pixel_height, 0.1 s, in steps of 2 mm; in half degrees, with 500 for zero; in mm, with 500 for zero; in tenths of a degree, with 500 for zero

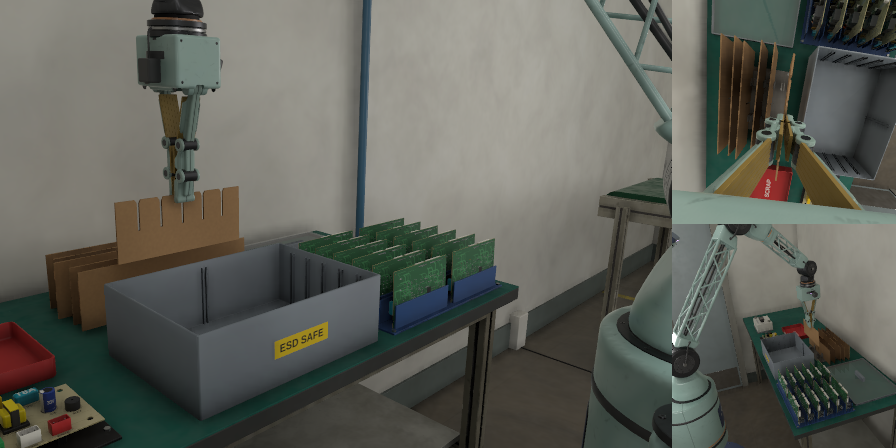R -250 185 966, -1 100 0, 73 1 -69, 2. Base. Camera 1160, 1 24 97, 100 -2 0

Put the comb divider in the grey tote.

R186181494500483499498
